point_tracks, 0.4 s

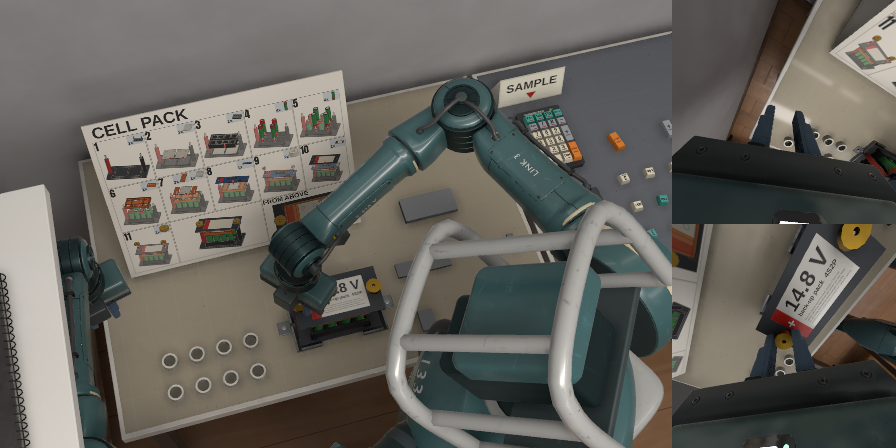R -58 127 1317, -2 44 90, 84 49 -22, 22. L -366 144 1289, -2 44 90, 86 -44 24, 26. Base. Camera 2144, 2 -44 -90
0: (297.1, 273.0, 1.209)
1: (287.9, 295.1, 1.321)
2: (309.9, 308.5, 1.312)
10: (82.2, 285.8, 1.181)
11: (115.7, 307.6, 1.294)
12: (88.5, 321.4, 1.283)
base: (0.000, 0.000, 0.000)

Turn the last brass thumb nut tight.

0: (297.0, 273.0, 1.209)
1: (285.3, 293.3, 1.323)
2: (312.2, 310.4, 1.311)
10: (82.2, 285.8, 1.181)
11: (115.7, 307.7, 1.294)
12: (88.5, 321.4, 1.283)
